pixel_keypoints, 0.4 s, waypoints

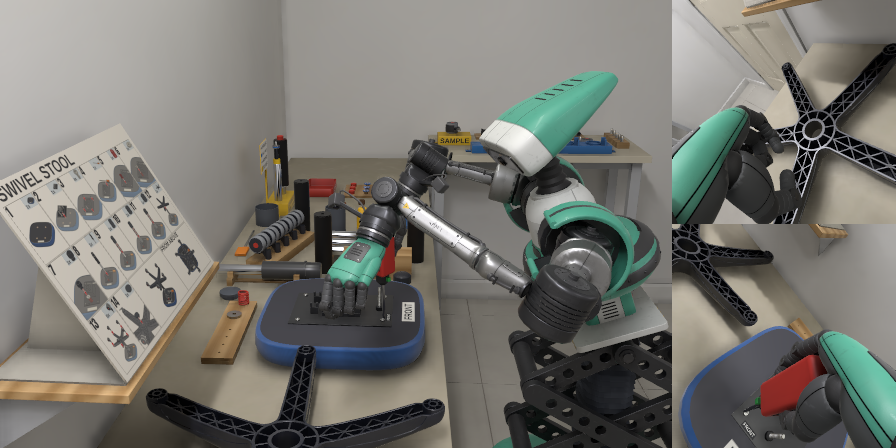R 102 69 1498, 3 95 31, -96 11 -26, 33, tips -2 22 122, 22 66 124, 7 74 126, -13 74 121, -28 68 109. L 11 159 1225, -5 94 34, 59 -25 77, 11, tips 18 -29 106, 17 -65 108, 7 -43 74, -10 -40 66, -21 -39 59. Base. Camera 777, -2 -95 -32

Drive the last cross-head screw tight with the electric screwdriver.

R547459497556539497539541499t516543484i498479492m498483495r503492498l500500500 L509540500510632498501639502t500499501i500500500m499500499r500500500l500500500 B500500500
